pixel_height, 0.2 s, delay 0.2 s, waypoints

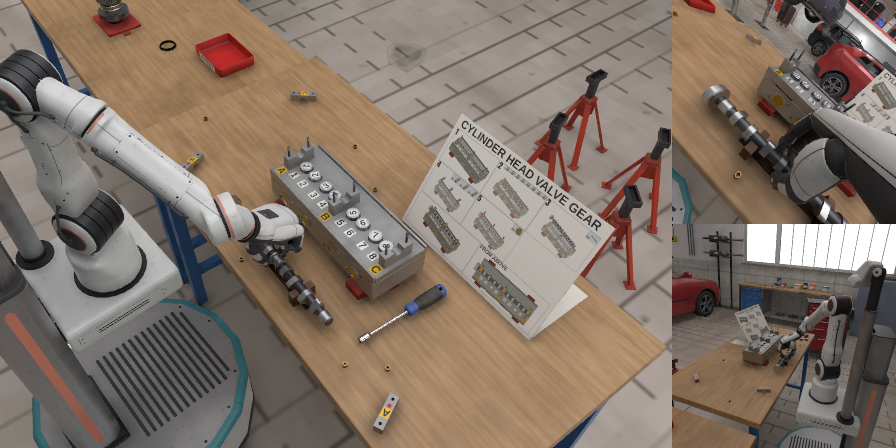R -152 1144 893, -1 100 0, 64 0 77, 24, tips 22 45 176, 35 94 178, 8 87 177, -14 57 83, -30 58 75. Base. Camera 1178, 0 76 65, 100 0 0

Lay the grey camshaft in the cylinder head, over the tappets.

R270240079500502500486t502523492i497487497m501491496r499502497l500501498 B500500500
